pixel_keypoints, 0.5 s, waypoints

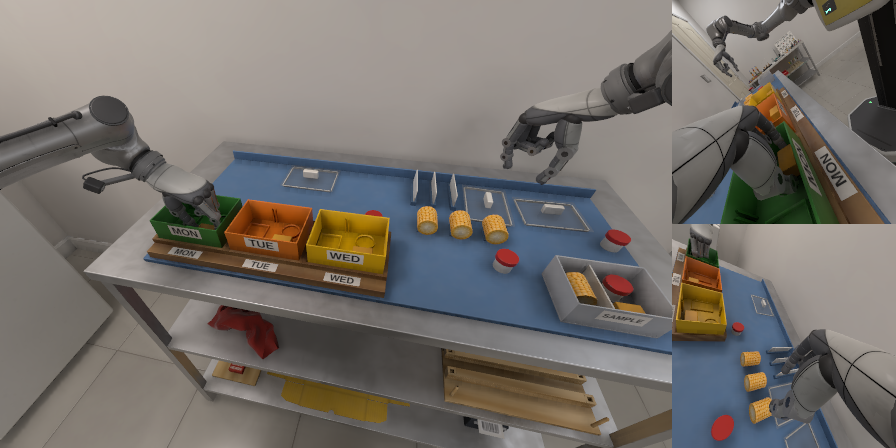R 334 -98 512, 0 74 67, -57 -55 61, 27, tips 14 21 134, 16 81 135, 7 47 80, -11 43 71. L -276 11 624, 18 76 63, -96 0 27, 26, tips 14 -21 134, 18 -78 135, 7 -49 68, -11 -46 61. Base. Head 0 42. Camera 487, 0 -74 -67

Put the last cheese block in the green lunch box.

R722312500700425500674408500t500499500m500500499r500500499 L337412458357488465378488462t500500500i499497500m500500500r500501500 B500500500
